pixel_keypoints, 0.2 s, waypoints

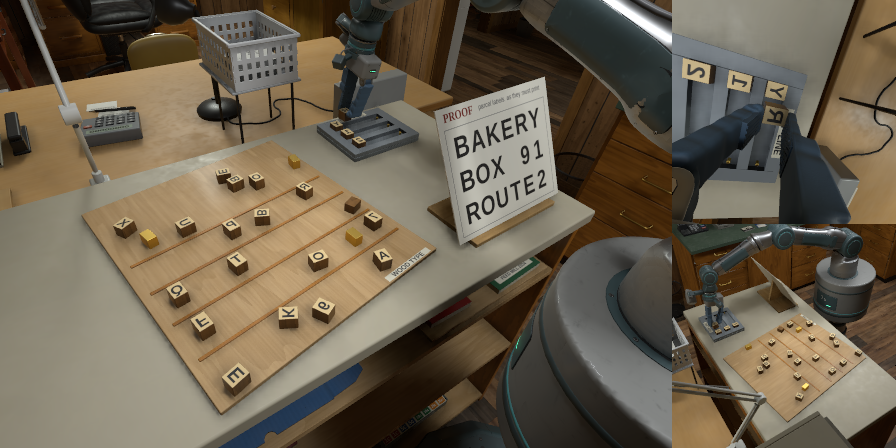R 24 -295 1022, -21 69 69, -52 -68 52, 26. Base. Camera 514, 3 -75 -66

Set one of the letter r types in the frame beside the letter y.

R520256500513330503505319498 B500500500
